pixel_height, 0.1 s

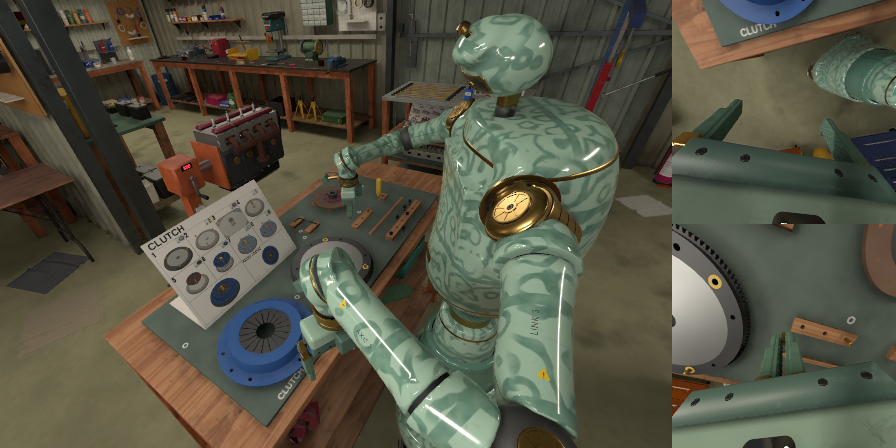R 6 649 950, 0 100 0, 7 -1 100, 7. L -32 543 321, 0 100 -1, 87 0 49, 110. Base. Camera 750, -4 59 80, 100 7 0

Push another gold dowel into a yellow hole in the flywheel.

R338216106499500500493 L339355207500500500500 B500500500
